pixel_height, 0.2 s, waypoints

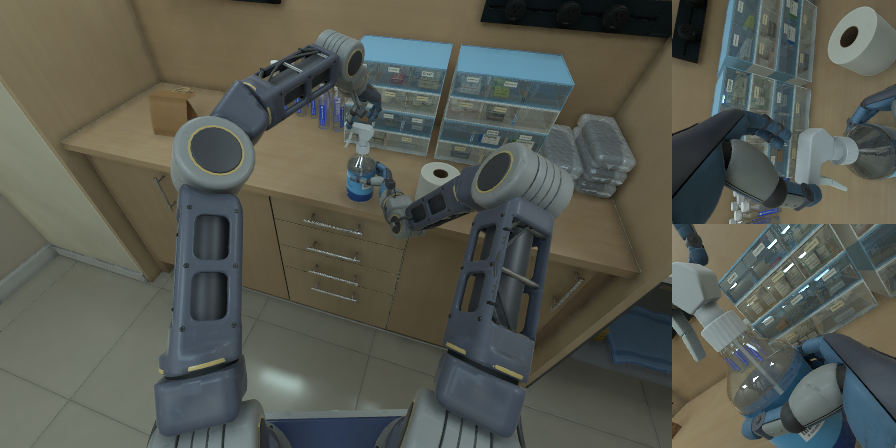R 72 543 726, -84 0 54, 54 0 84, 70, tips 13 -3 104, 18 80 106, 4 80 106, -11 80 101. L 61 396 732, -19 95 26, -80 0 -60, 56, tips 14 -5 105, 20 -74 105, 5 -73 105, -8 -34 55. Camera 632, 0 72 69, 100 0 0

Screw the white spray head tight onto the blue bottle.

R361169089500500500485t502543495i499474500m500486499r500492501 L359112259500500500501t500500500i499500500m500500500r500500500
